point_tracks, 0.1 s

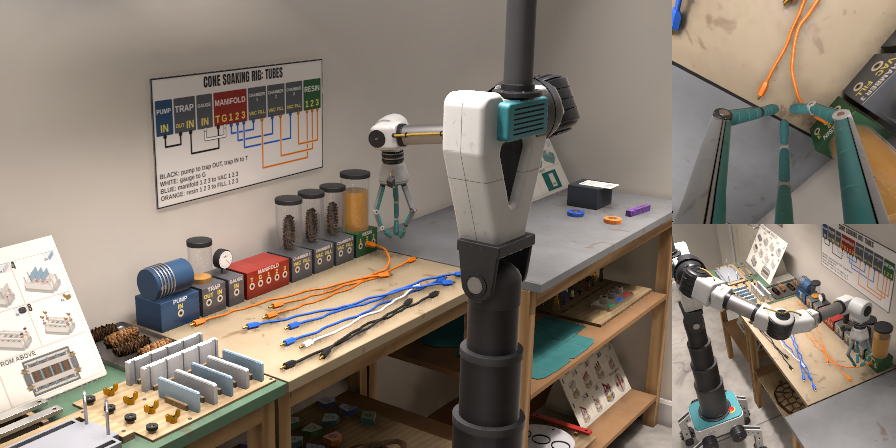R 165 24 2578, 6 95 32, -79 -15 60, 19, tips 0 -16 200, 14 8 200, -14 8 200. Base. Camera 1634, 0 -96 -26
0: (393.1, 190.2, 2.540)
1: (400.7, 233.0, 2.566)
2: (388.9, 230.7, 2.590)
3: (0.000, -0.016, 0.200)
4: (0.014, 0.008, 0.200)
5: (-0.014, 0.008, 0.200)
base: (0.000, 0.000, 0.000)

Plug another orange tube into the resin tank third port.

0: (399.0, 200.0, 2.524)
1: (406.1, 243.0, 2.551)
2: (394.4, 240.5, 2.574)
4: (0.014, 0.009, 0.200)
